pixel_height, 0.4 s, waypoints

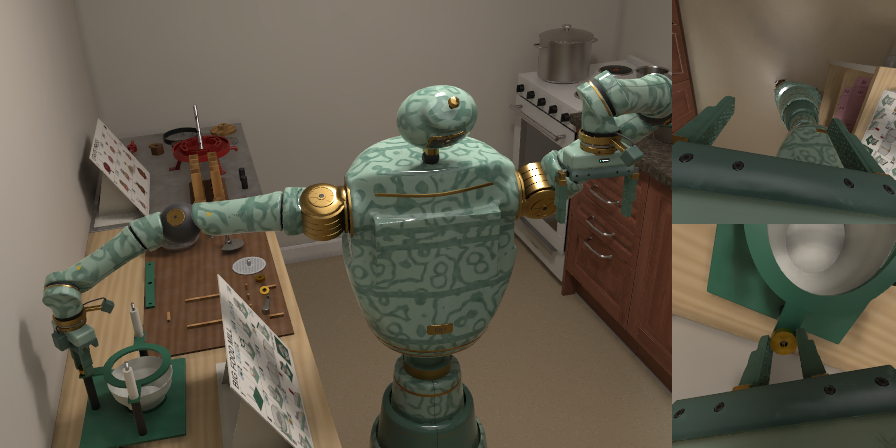R -643 1033 1316, 0 100 0, 74 0 -68, 29. L 425 623 1163, 1 100 -7, -100 0 -10, 110. Base. Camera 1168, -3 47 88, 100 6 0

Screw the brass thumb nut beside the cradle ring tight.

R083366135500512500515 L593211545 B500500501
